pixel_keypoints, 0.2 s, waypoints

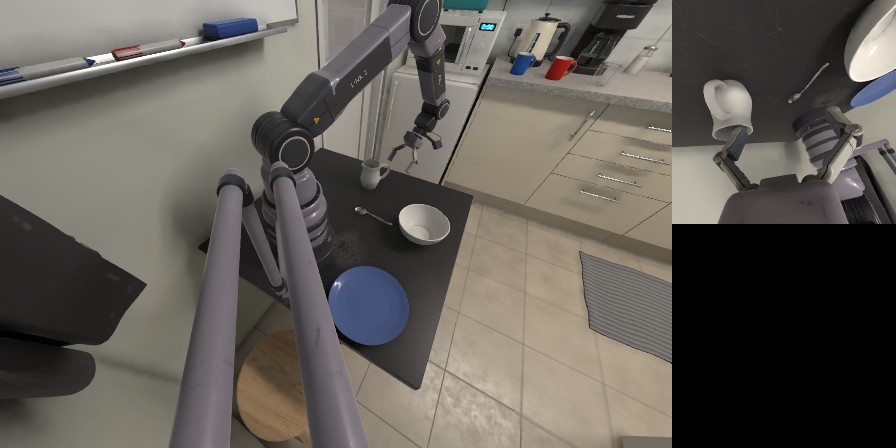R 207 -194 753, -46 79 40, 39 58 -71, 92. Camera 565, 0 -67 -75

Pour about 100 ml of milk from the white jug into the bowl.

R581355570546385536561405559
